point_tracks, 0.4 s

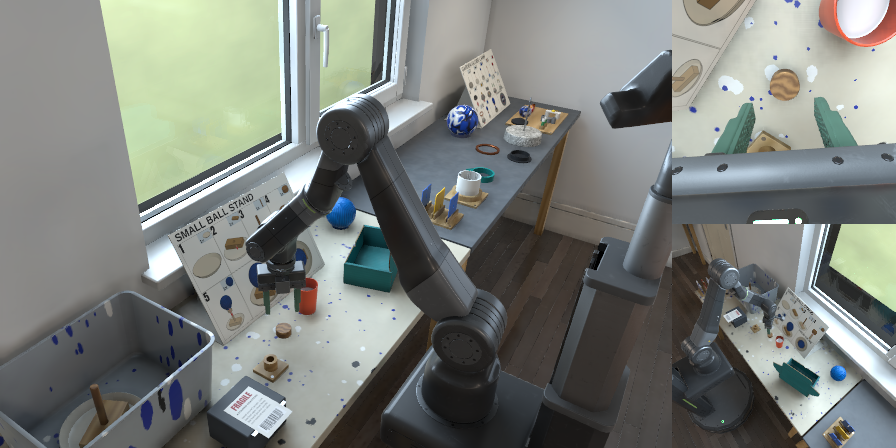R -131 203 1362, -2 85 53, 98 -7 16, 60. Base. Camera 976, 2 -85 -52
0: (280.0, 266.5, 1.298)
1: (265.0, 307.7, 1.355)
2: (297.5, 304.6, 1.368)
base: (0.000, 0.000, 0.000)

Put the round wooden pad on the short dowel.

0: (280.7, 279.5, 1.321)
1: (266.0, 319.5, 1.378)
2: (298.0, 316.4, 1.391)
